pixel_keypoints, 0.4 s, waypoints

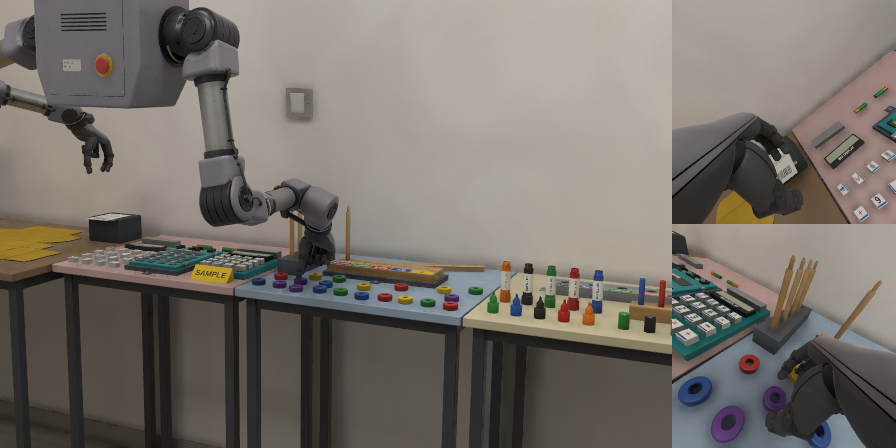R -82 121 2230, -30 94 19, 25 -12 96, 28, tips 15 17 124, 23 76 125, 5 43 74, -11 40 66, -27 38 59. L -686 -161 2572, -1 99 17, -47 14 -87, 48, tips 15 -15 124, 23 -78 125, 5 -78 125, -11 -40 66, -27 -38 59. Base. Camera 526, 1 -99 -17

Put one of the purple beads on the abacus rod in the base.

R480513502464582504468578500t500507501i500494500m500500501r500500500l500500501 L261353500255417502270414499t500500500m500500500r500500500l500500500 B500500501
